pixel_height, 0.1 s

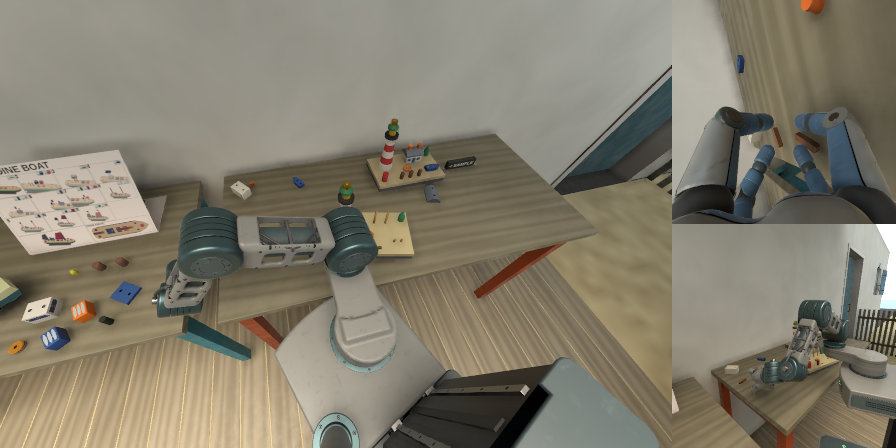R -331 695 443, 15 57 80, -77 58 -26, 45, tips 0 -32 157, 32 0 158, 0 32 157, -32 0 158. Base. Head -35 54. Camera 754, 0 81 58, 100 0 0

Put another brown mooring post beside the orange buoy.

R235236059500500500487t500510500i494500500m500495500r505500500 B500500500
